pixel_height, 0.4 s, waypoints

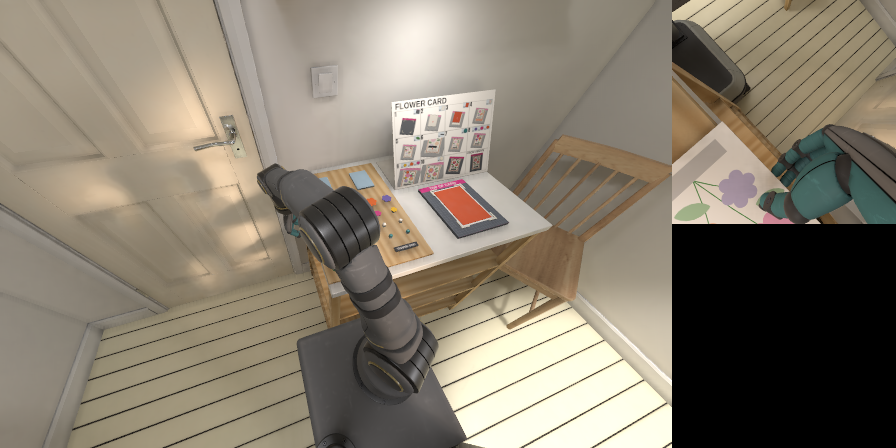R -81 552 441, 71 67 23, -64 74 -21, 17, tips 13 25 105, 18 55 105, 4 54 105. Base. Head -18 50. Camera 579, 0 77 64, 100 0 0

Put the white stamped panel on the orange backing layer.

R311228026504500487492t500502500i500497501m500498500 B500500500 E501500
